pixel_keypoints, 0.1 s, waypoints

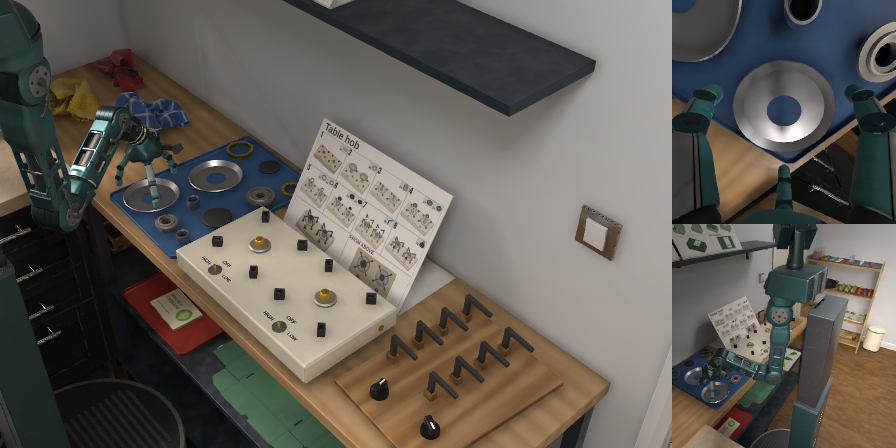R -484 -104 2180, 0 78 63, -63 49 -60, 148, tips 0 -84 153, 73 42 153, -73 42 153. Base. Camera 1343, 0 -78 -63

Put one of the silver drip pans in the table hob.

R310395508339430507290474508t500500500i500500500 B500500500
